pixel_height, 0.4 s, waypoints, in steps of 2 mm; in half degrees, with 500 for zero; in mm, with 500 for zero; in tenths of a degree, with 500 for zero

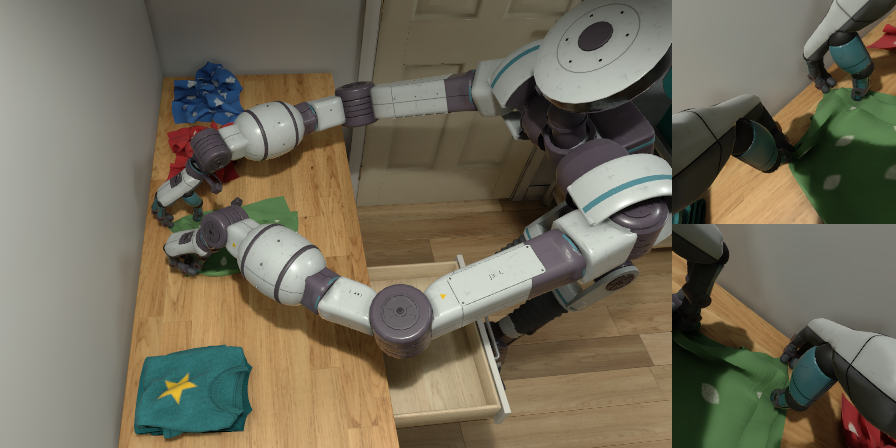R -361 1197 930, 3 100 1, -97 3 -23, 51, tips 21 22 153, 30 94 155, 6 93 155. L -304 1176 760, 0 100 1, 99 0 -11, 0, tips 21 -48 153, 30 -63 155, 7 -53 150. Base. Camera 2019, 4 79 61, 100 -5 0

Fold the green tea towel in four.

R182214418500499500501t500500499i500500500m500500500 L191265421t505465484i498526488m500503498
